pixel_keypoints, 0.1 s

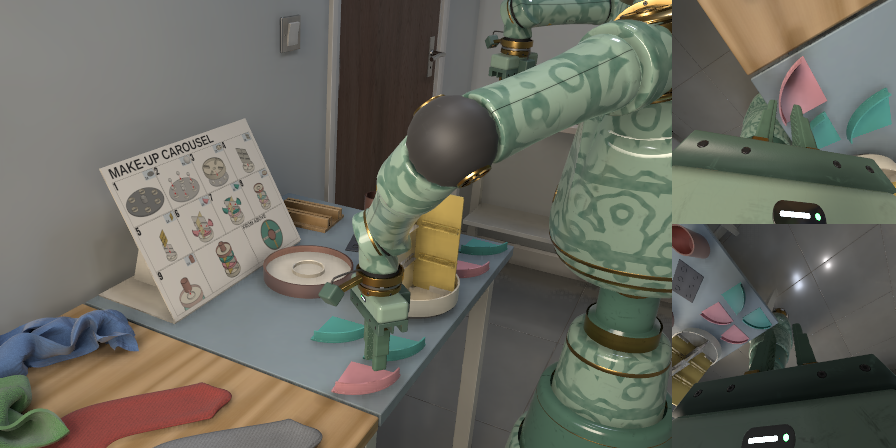R 390 -265 1557, -4 91 42, 77 -24 59, 24. L 60 203 1047, -2 92 39, -34 -38 86, 21. Base. Camera 1440, 3 -92 -40

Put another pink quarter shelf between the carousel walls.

R677245500 L542604496532695497543717497 B500500500
